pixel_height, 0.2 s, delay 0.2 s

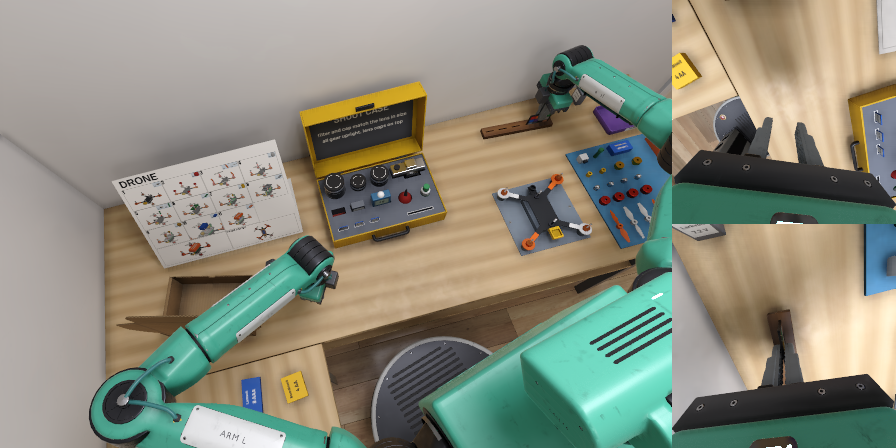R 553 1046 809, 0 100 0, 17 0 -99, 5. L -107 945 253, 0 100 0, 27 0 96, 32. Base. Camera 1097, -7 91 40, 100 8 0

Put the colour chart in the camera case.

R542112059500500500495 L321286152 B500500500
